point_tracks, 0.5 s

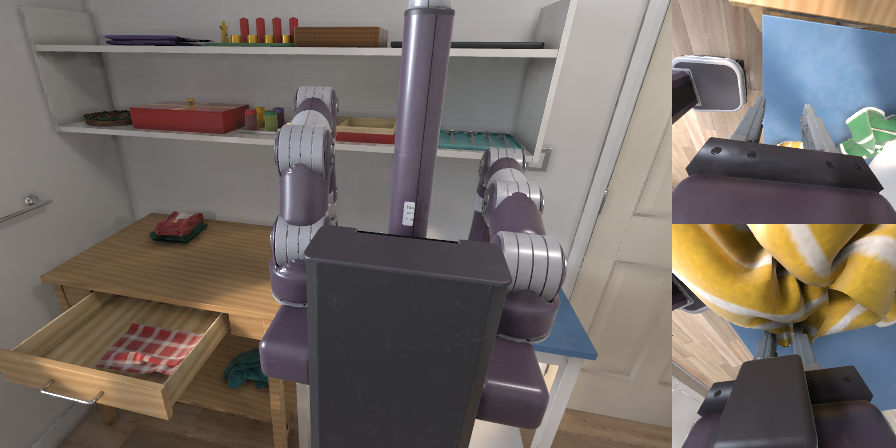R 395 277 1127, -1 90 43, 38 -40 84, 26. L -32 104 1120, 0 84 54, 32 -51 80, 50. Base. Camera 1537, 1 -91 -42
0: (471.2, 281.2, 1.075)
1: (463.9, 318.7, 1.108)
2: (465.2, 309.5, 1.147)
10: (323.9, 224.1, 1.056)
11: (328.5, 250.8, 1.148)
12: (320.5, 264.4, 1.092)
base: (0.000, 0.000, 0.000)

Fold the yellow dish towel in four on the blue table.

0: (471.4, 279.2, 1.087)
1: (464.4, 314.6, 1.127)
2: (465.2, 309.1, 1.150)
10: (324.1, 224.1, 1.056)
11: (328.6, 250.8, 1.149)
12: (320.6, 264.4, 1.093)
